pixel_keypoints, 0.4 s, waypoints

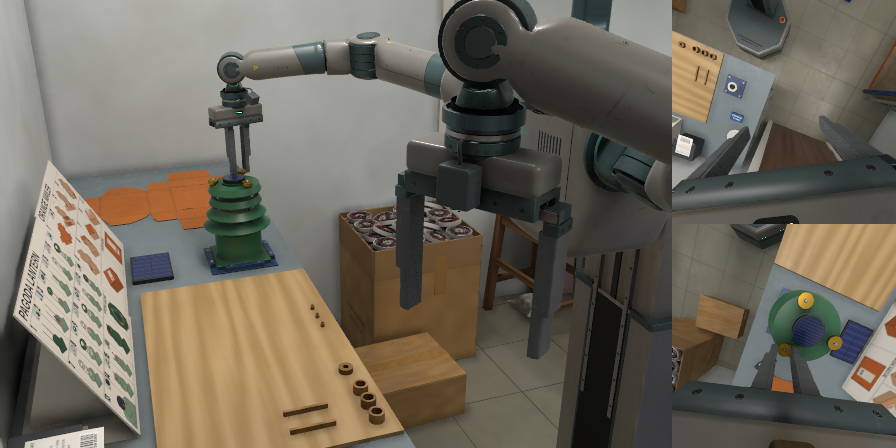R -250 -145 1806, 2 93 38, -85 21 -48, 24. L 128 88 659, 2 93 38, 75 24 -62, 128. Base. Camera 770, -2 -93 -38

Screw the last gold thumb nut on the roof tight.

R402348500408415492402415508 L640459499705676500570601500 B500500500
